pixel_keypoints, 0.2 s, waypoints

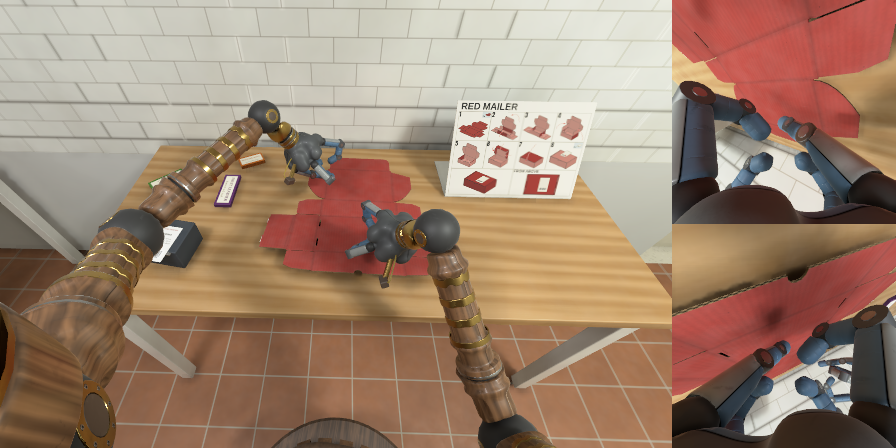R 95 42 829, -32 10 94, -40 -92 -3, 15, tips 0 0 179, 35 0 132, 0 34 132, -34 0 132. L -18 -158 984, 59 42 69, -71 67 21, 15, tips 0 1 179, 34 0 132, 0 -34 132, -34 0 133. Base. Camera 727, 0 -65 -76

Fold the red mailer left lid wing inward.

R554520529536534525530514525t500500500i500500500m500500500r500500500 L449387513474419512479411510t500499500i500500500m500500500r500500500 B500500500
